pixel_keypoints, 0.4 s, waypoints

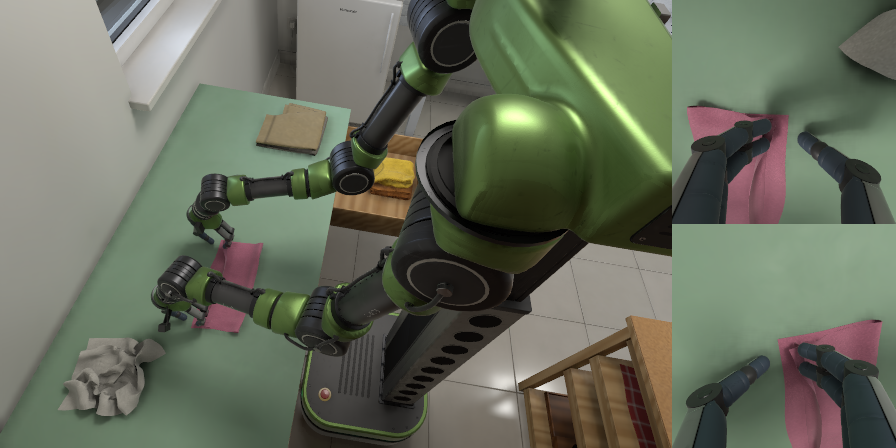R -350 51 1178, 9 60 80, 98 7 -16, 31, tips 0 -24 145, 12 23 147, -12 23 147. L -380 244 1039, 9 59 80, -99 -5 15, 29, tips 0 24 145, 12 -22 147, -12 -22 147. Base. Camera 1190, 9 -57 -82

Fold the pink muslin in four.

R362486499365521500384524500t500499500i500502500m500502500 L328605499337633499357636500t500502500i500497500m500497500 B500500500
